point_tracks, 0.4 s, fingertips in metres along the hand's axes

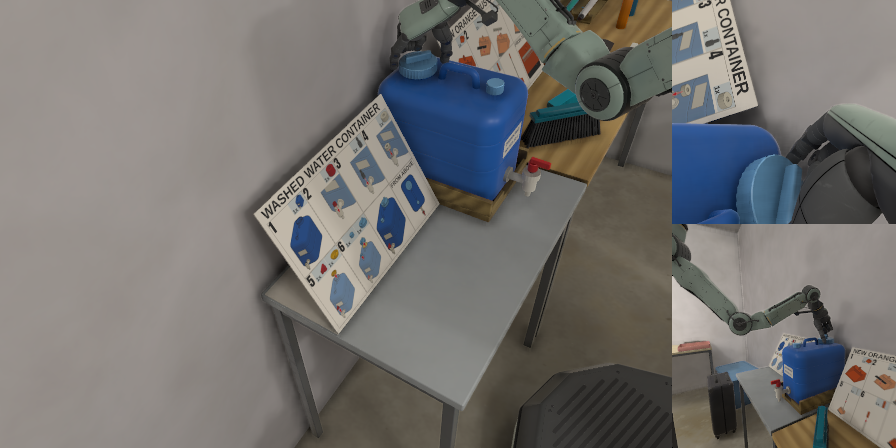R 186 -367 1224, 8 45 89, -99 12 3, 64, tips 19 -1 149, 20 113 150, 8 53 89, -13 48 79. Camera 935, -10 -69 -71
0: (421.6, 17.3, 1.118)
1: (437.0, 57.0, 1.223)
2: (399.4, 61.6, 1.226)
3 thumb: (0.019, -0.001, 0.149)
4 index: (0.020, 0.113, 0.150)
5 middle: (0.008, 0.053, 0.089)
6 ring: (-0.013, 0.048, 0.079)

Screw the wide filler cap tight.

0: (431.2, 16.8, 1.120)
1: (433.7, 52.8, 1.238)
2: (403.5, 65.8, 1.213)
3 thumb: (0.019, -0.002, 0.149)
4 index: (0.019, 0.113, 0.150)
